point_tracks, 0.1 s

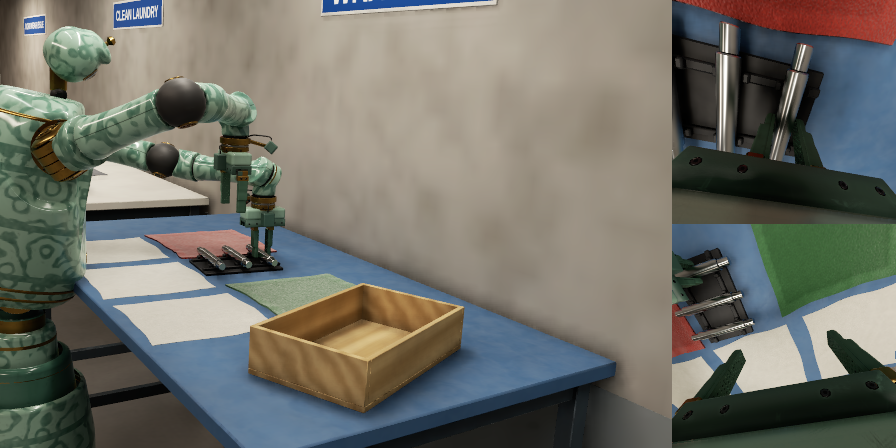R -239 -49 1671, -6 98 19, 43 20 -88, 110. L -199 75 1921, -6 98 19, 88 -4 48, 25. Base. Camera 496, 6 -98 -20
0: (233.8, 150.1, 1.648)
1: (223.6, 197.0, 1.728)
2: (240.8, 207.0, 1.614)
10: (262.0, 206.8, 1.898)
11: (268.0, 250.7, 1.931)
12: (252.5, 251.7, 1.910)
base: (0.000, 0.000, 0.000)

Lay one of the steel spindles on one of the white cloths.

0: (233.7, 150.1, 1.648)
1: (223.6, 197.0, 1.728)
2: (240.7, 207.0, 1.614)
10: (262.1, 206.6, 1.898)
11: (263.9, 250.8, 1.925)
12: (256.9, 251.2, 1.916)
